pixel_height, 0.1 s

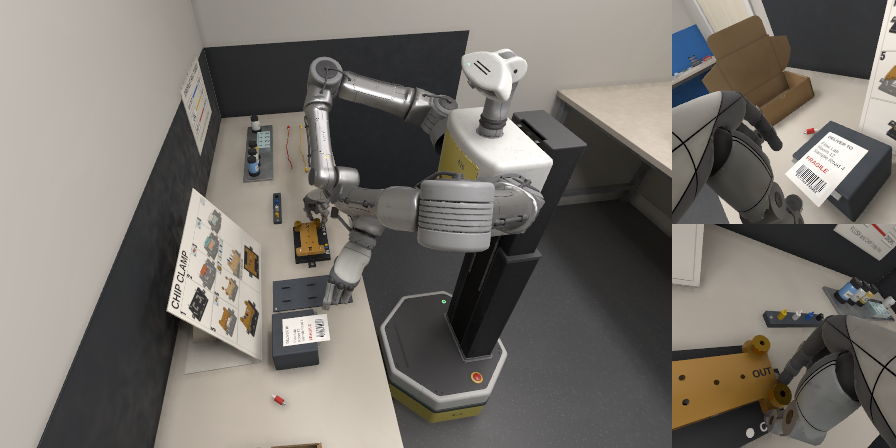R -85 837 937, 0 100 0, -78 0 62, 17, tips 15 27 134, 17 74 135, 7 47 80, -11 43 71. L -30 729 540, -31 95 -7, 27 15 95, 34, tips 14 -16 125, 16 -86 127, 7 -47 80, -11 -43 71. Base. Camera 891, -2 67 74, 100 2 0

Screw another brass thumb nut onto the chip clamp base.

R315219056499443500501t500499500i499500500m500500500r500500500 L329295162500500500501t500501500i500500500m500500500r500500500 B500500500
